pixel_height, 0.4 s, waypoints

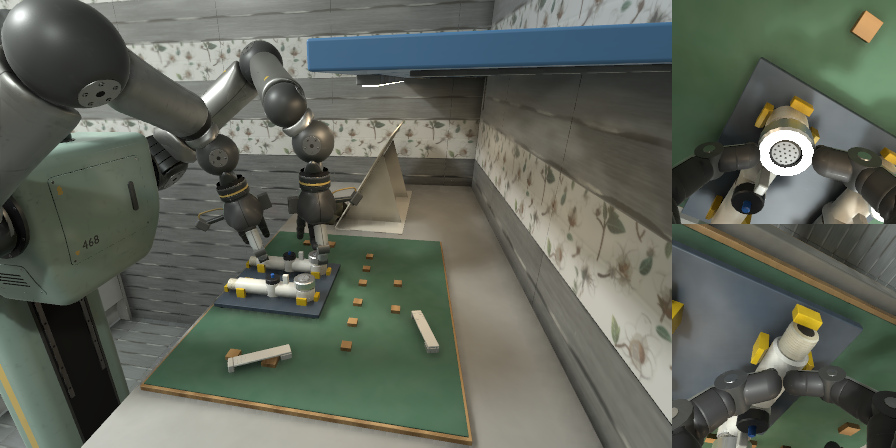R -162 348 690, 26 96 9, -32 0 95, 0, tips 0 -11 128, 23 98 133, 0 7 128, -23 96 135. L -44 335 666, 0 100 3, 24 3 -97, 32, tips 0 27 129, 23 -96 135, 0 -23 129, -23 -95 135. Base. Camera 397, -1 37 93, 100 2 0

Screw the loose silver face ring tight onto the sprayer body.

R263257047500500500502t500501500i500502498m500502501r500504497 L318254061501607500485t500494498i500510506m500508497r500509505 B500500500
